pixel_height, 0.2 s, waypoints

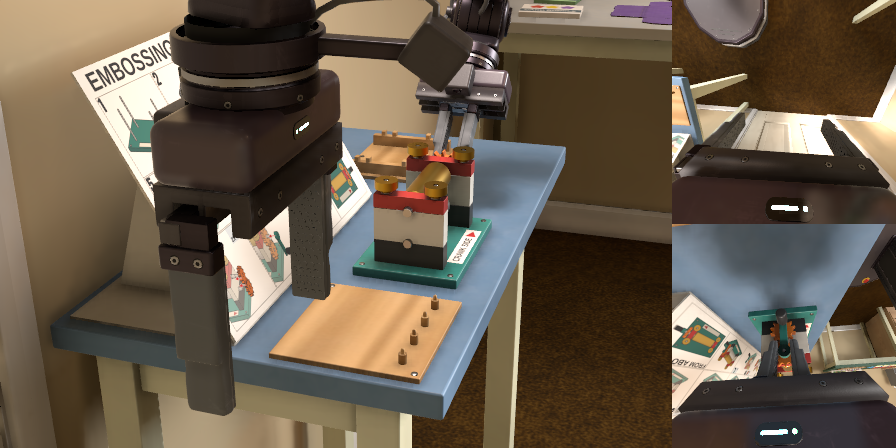R 130 405 1156, -26 71 -65, 93 0 -36, 17. L -42 240 439, 0 100 0, -36 0 -93, 110. Base. Camera 484, -1 39 92, 100 2 0

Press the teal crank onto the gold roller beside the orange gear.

R447159079498499501493 L263328243500500500500 B500501502
